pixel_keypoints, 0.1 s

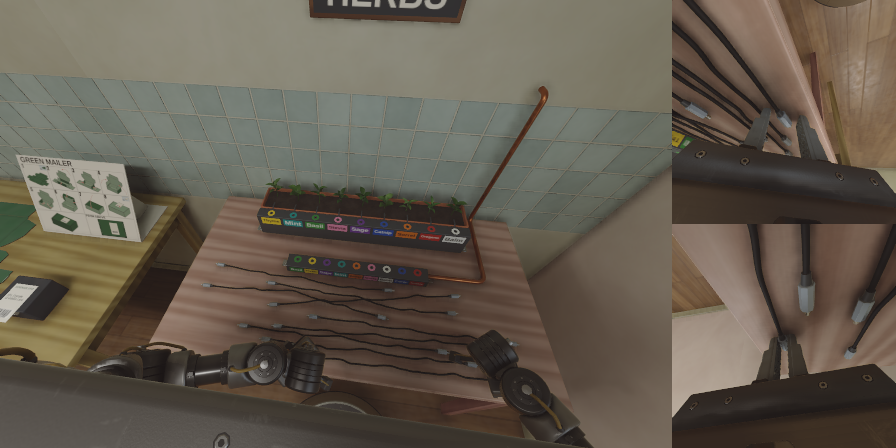R 428 408 683, 47 64 61, 10 -72 68, 11. L -133 359 723, -34 29 89, -70 56 -45, 37. Base. Camera 803, 0 -63 -78

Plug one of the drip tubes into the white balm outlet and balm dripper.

R657711502662739507659726496 L460703503448697514454688492 B500500500
